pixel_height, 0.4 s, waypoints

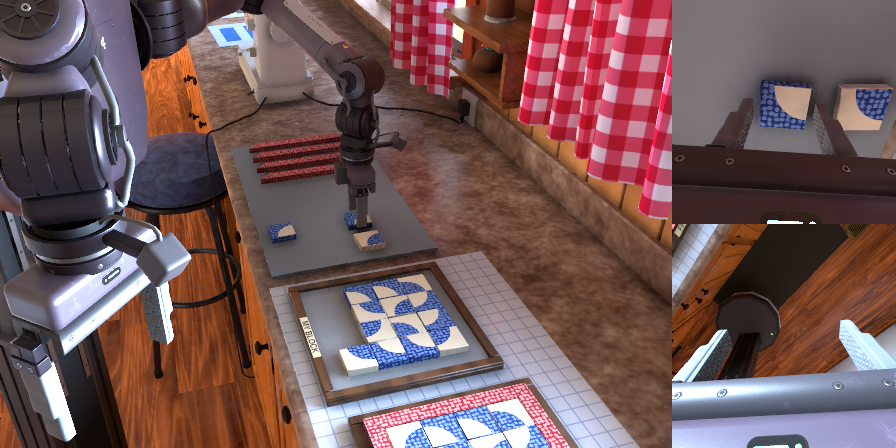R -192 401 418, 0 100 0, -44 0 -90, 110. L 29 726 1209, 0 100 0, 21 0 -98, 60. Base. Camera 762, -1 53 85, 100 2 0

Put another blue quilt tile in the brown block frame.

R113371361 L356214032500500500500 B500500500
